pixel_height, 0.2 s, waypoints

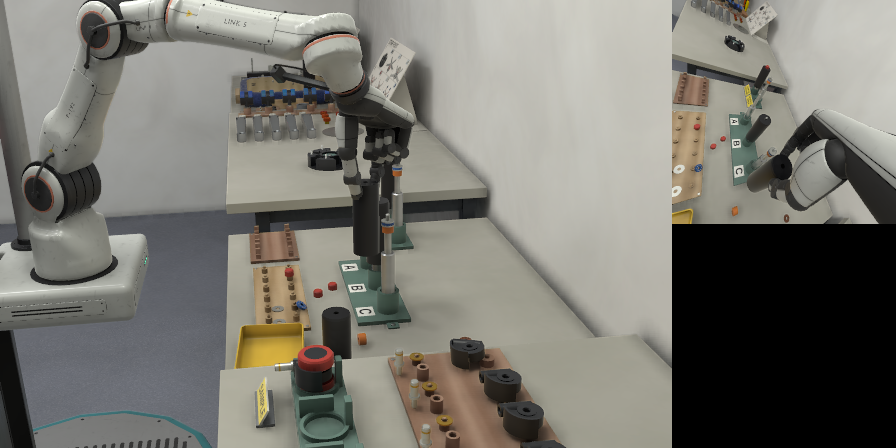R 43 408 1289, 0 100 -1, 56 1 83, 24, tips 21 35 176, 22 96 178, 9 64 89, -14 61 79, -31 60 72. Base. Camera 701, -1 35 94, 100 3 0

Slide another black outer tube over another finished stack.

R375156332501500500485t503524493i503475493m500500500r500500500l501499500 B500500500
